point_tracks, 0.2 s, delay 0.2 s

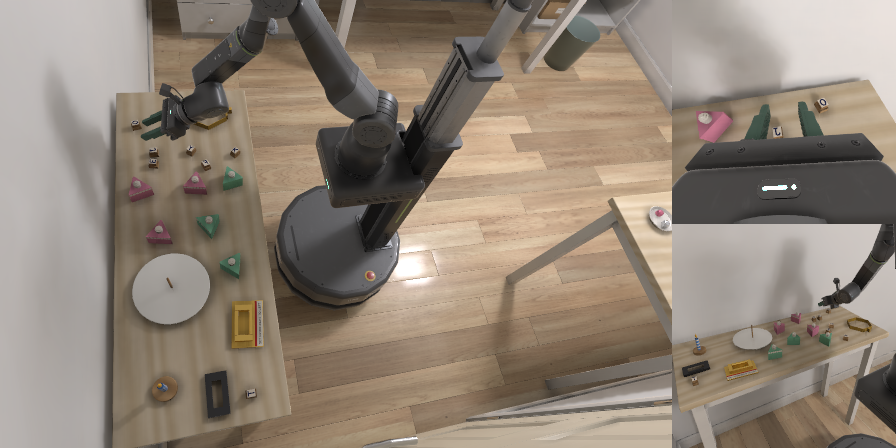R -532 -267 1217, -91 27 31, -12 -90 43, 40. Base. Camera 1145, 18 -44 -88
0: (180.1, 113.6, 1.179)
1: (145.4, 137.0, 1.204)
2: (146.9, 119.8, 1.230)
base: (0.000, 0.000, 0.000)

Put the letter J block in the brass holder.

0: (191.8, 113.6, 1.183)
1: (157.0, 137.0, 1.208)
2: (158.2, 119.9, 1.234)
